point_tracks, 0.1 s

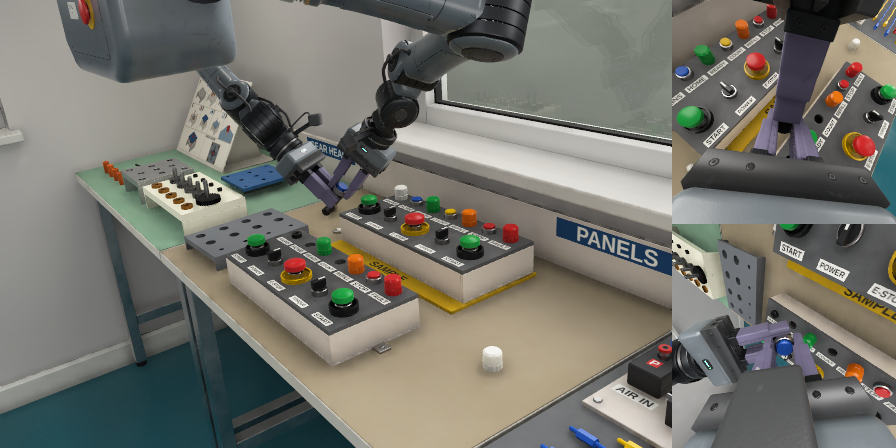R 14 -74 1302, -46 68 57, 76 63 -14, 27. L -3 -54 1320, 70 71 -6, -45 38 -81, 20. Base. Camera 601, -10 -92 -37
0: (371.9, 139.4, 1.233)
1: (332.7, 177.7, 1.305)
2: (351.1, 192.8, 1.299)
10: (291.6, 153.5, 1.326)
11: (328.8, 199.6, 1.303)
12: (337.9, 192.7, 1.336)
base: (0.000, 0.000, 0.000)

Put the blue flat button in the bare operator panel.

0: (371.9, 139.6, 1.233)
1: (337.9, 182.1, 1.303)
2: (345.8, 188.6, 1.300)
10: (291.6, 153.5, 1.326)
11: (327.1, 200.8, 1.298)
12: (339.5, 191.5, 1.342)
